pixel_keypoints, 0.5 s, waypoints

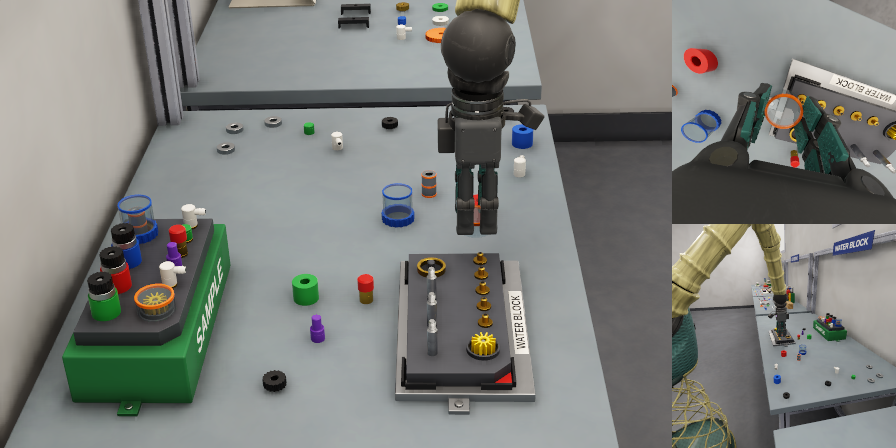R 183 -17 1415, 6 85 53, -6 53 -85, 43. Camera 1684, -5 -85 -52

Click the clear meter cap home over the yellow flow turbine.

R645460383642572387645612388
